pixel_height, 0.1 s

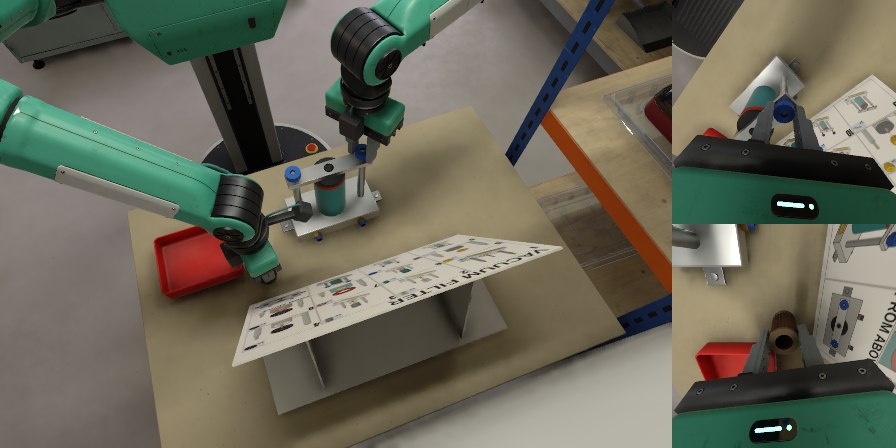R -151 691 271, 0 100 0, 50 0 -87, 35. L 28 569 429, 0 100 -1, 83 0 -56, 25. Base. Camera 745, -3 89 45, 100 3 0

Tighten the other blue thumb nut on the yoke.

R262264054500500500490 L362149176500560499475 B500500500
